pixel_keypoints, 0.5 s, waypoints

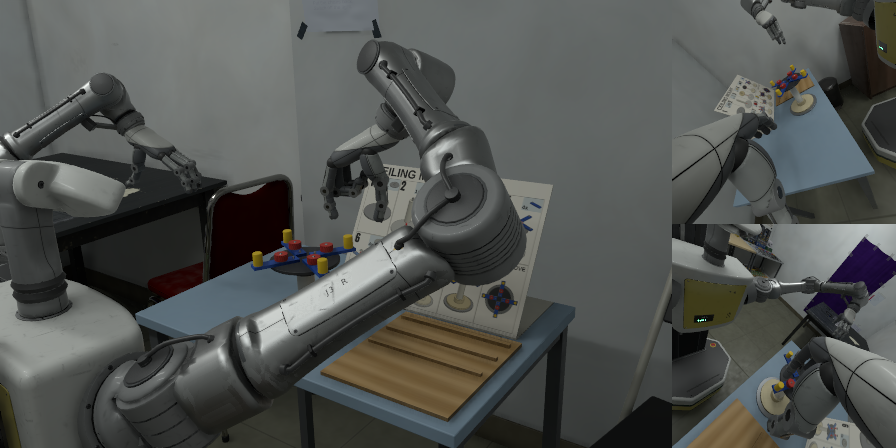R 31 -19 1073, 5 95 31, -92 -8 39, 38, tips 12 13 134, 16 88 136, 7 47 80, -11 43 71. L -393 -72 1482, 5 95 31, -92 -7 37, 104, tips 6 35 118, 25 -136 118, 7 -137 118, -12 -138 114. Base. Camera 611, -5 -95 -31

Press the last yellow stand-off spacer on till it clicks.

done
